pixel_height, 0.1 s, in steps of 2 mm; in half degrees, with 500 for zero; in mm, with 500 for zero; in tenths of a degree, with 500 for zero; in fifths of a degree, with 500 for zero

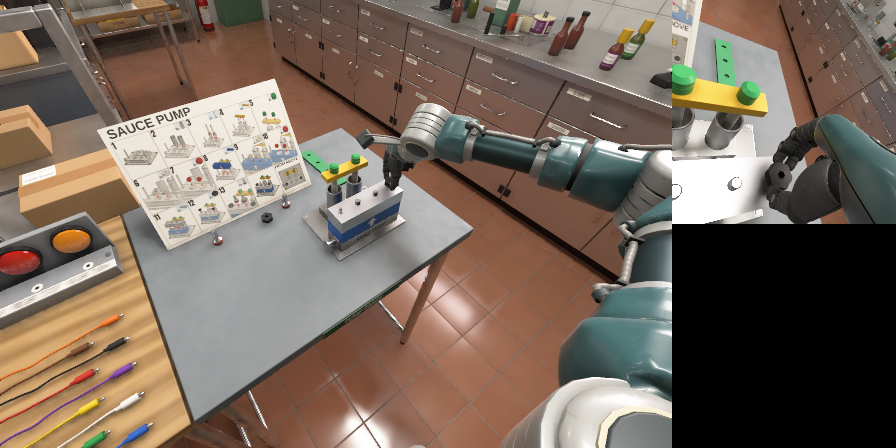R 131 484 561, -2 100 0, -2 0 100, 23, tips 15 28 124, 24 66 125, 6 67 125, -10 40 63, -21 39 56. Base. Head -23 49. Camera 1471, 0 75 66, 100 0 0

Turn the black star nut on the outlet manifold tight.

R391180493499554499485t502520494i498489497m500490496r500500498l500500498 B500500500 E500500
